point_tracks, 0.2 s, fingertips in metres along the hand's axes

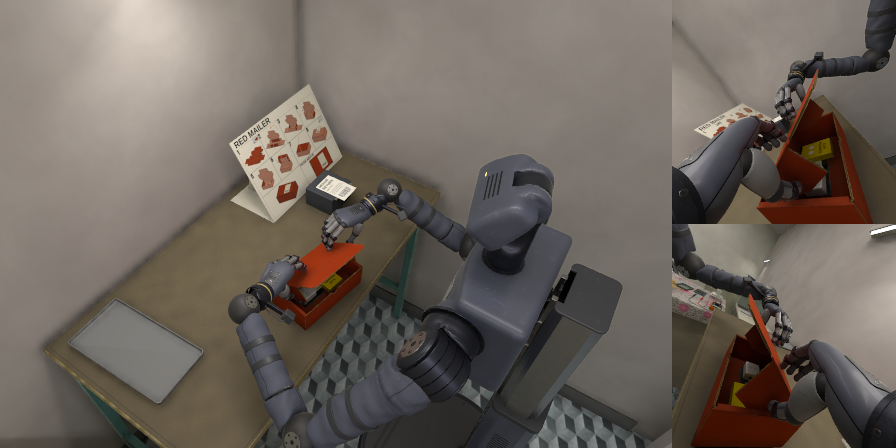R 4 64 1423, -42 83 35, -73 -8 -68, 49, tips 14 14 124, 21 80 126, 4 78 125, -12 73 122, -27 74 109. L -107 156 1336, 29 27 92, -34 93 -16, 63, tips 14 -8 124, 21 -87 126, 4 -85 125, -12 -86 122, -28 -88 109. Base. Camera 2019, 2 -69 -73
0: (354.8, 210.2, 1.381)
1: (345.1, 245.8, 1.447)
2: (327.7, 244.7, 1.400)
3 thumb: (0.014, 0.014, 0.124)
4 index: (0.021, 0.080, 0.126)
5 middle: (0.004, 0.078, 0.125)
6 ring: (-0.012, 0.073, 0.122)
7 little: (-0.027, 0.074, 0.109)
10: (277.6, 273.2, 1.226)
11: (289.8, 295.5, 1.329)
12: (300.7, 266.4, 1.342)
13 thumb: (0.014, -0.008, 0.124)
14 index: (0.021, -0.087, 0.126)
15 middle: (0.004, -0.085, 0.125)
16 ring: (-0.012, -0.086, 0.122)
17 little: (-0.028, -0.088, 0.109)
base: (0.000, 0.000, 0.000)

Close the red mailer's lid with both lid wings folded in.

0: (354.3, 215.8, 1.367)
1: (350.9, 249.0, 1.449)
2: (328.3, 250.6, 1.401)
3 thumb: (0.015, 0.008, 0.124)
4 index: (0.021, 0.086, 0.125)
5 middle: (0.004, 0.086, 0.125)
6 ring: (-0.012, 0.086, 0.122)
7 little: (-0.027, 0.085, 0.110)
10: (285.9, 271.1, 1.229)
11: (293.5, 298.3, 1.325)
12: (304.0, 271.2, 1.349)
13 thumb: (0.015, -0.010, 0.125)
14 index: (0.020, -0.085, 0.126)
